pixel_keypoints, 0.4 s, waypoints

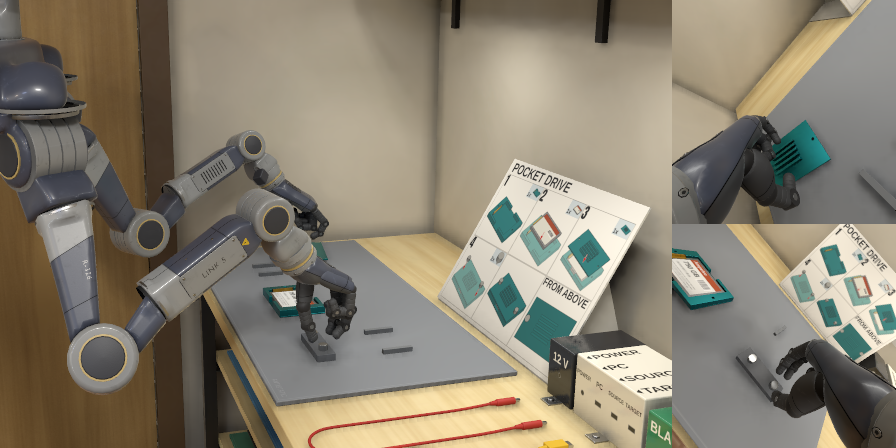R -20 168 1460, 0 97 24, 81 -14 57, 24, tips 15 28 124, 24 66 125, 6 67 125, -10 40 66, -22 39 60. L -81 37 2028, -1 95 31, -99 2 -11, 31, tips 16 -15 107, 16 -78 108, 6 -44 74, -10 -40 66, -22 -39 60. Base. Camera 575, 0 -97 -25

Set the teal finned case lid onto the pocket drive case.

R486549500474662499498653501t500500500i500500500m500500500r500500500l500500500 L469446507458524509478523509t500500500i500500500m500500500r501500500l500500500 B500500500
